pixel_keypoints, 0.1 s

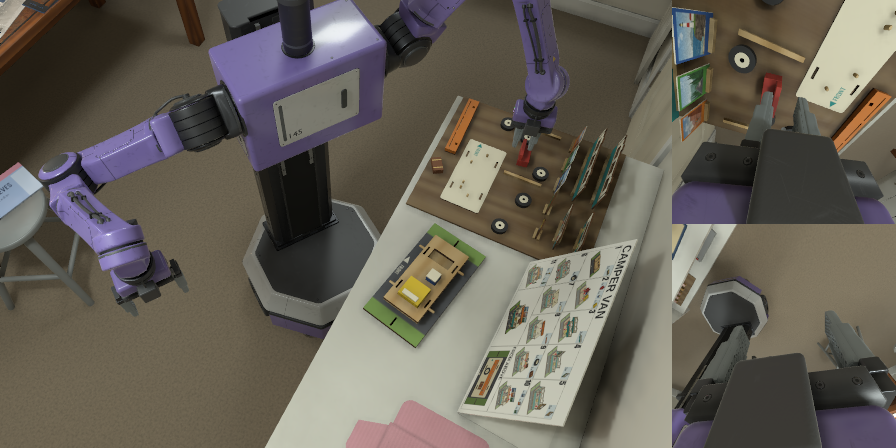R -350 142 1157, 3 49 87, -88 42 -21, 94. L 471 -206 1478, 3 50 87, -96 -23 16, 28. Base. Camera 1298, -3 -49 -87

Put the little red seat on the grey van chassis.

R303567500 L702325513680368513698375512 B500500500
